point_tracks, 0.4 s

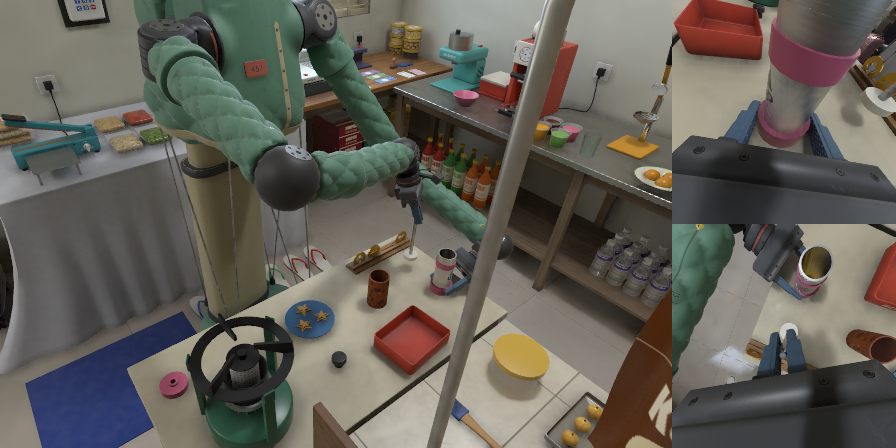R 240 -17 1334, 29 82 49, -27 56 -78, 9. L 313 176 1363, -84 54 -9, -43 -55 72, 62. Camera 956, 2 -81 -59
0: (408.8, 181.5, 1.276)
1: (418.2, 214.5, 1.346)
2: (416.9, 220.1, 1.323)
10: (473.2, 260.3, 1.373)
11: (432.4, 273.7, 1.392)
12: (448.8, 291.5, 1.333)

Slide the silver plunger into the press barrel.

0: (438.3, 157.8, 1.185)
1: (439.7, 196.5, 1.254)
2: (439.4, 200.2, 1.238)
10: (473.2, 260.4, 1.373)
11: (433.3, 274.8, 1.389)
12: (447.8, 290.5, 1.336)
